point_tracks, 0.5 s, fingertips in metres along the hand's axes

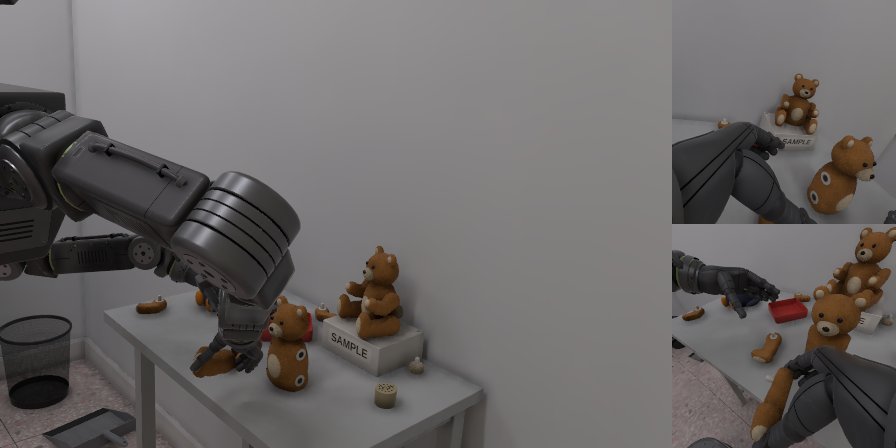R -196 222 1002, -65 66 38, 53 3 85, 81, tips 12 -4 105, 18 90 104, 2 88 105, -11 82 102, -23 82 89. L -190 146 1167, 54 68 -50, -77 16 -62, 81, tips 13 9 104, 18 -87 105, 3 -87 105, -10 -88 102, -23 -86 87. Base. Camera 562, 6 -97 -25
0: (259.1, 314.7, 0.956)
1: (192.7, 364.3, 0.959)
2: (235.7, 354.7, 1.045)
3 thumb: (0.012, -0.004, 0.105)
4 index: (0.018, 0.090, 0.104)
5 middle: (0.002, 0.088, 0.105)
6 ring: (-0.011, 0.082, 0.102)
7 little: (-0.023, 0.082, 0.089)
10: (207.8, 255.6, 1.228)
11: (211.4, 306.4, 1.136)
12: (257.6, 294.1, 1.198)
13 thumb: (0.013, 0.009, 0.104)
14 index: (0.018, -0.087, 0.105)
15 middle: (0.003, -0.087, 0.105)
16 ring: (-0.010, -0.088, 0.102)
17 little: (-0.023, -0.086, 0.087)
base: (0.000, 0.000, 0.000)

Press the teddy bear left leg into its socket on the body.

0: (276.8, 326.9, 0.929)
1: (219.3, 379.1, 0.953)
2: (259.7, 366.9, 1.019)
3 thumb: (0.014, 0.037, 0.104)
4 index: (0.014, 0.056, 0.108)
5 middle: (0.007, 0.067, 0.105)
10: (243.1, 299.7, 1.176)
11: (251.6, 356.3, 1.085)
12: (296.2, 341.5, 1.151)
15 middle: (0.003, -0.088, 0.105)
17 little: (-0.023, -0.087, 0.087)
